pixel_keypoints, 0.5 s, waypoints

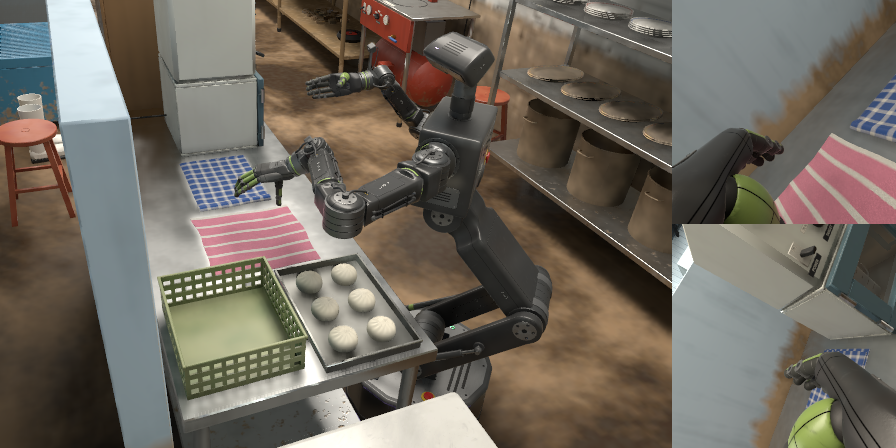R -38 -441 1896, -55 39 -74, -83 -14 55, 96, tips 15 -12 123, 21 106 124, 4 106 125, -13 107 122, -28 104 102. L -215 -79 1668, -37 76 53, 93 30 22, 96, tips 15 12 123, 21 -106 124, 4 -106 125, -13 -107 122, -28 -104 102. Camera 1804, 7 -83 -55

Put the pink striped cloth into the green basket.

R507280500 L437409503446471502406456502m500500500
